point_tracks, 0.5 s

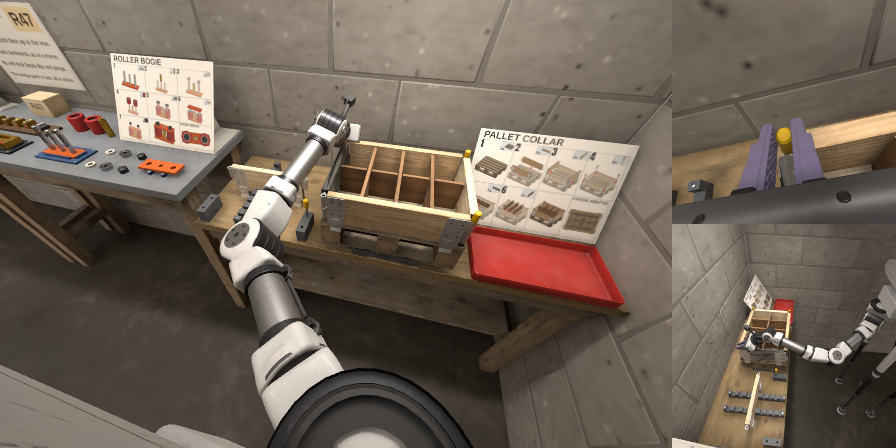R 37 -292 861, 22 -22 95, 96 19 -18, 15. Base. Camera 1411, 0 -69 -73
0: (338.8, 130.0, 0.747)
1: (341.2, 133.5, 0.864)
2: (351.4, 134.9, 0.858)
base: (0.000, 0.000, 0.000)

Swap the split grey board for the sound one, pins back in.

0: (338.8, 96.4, 0.678)
1: (343.8, 105.4, 0.794)
2: (350.2, 106.2, 0.790)
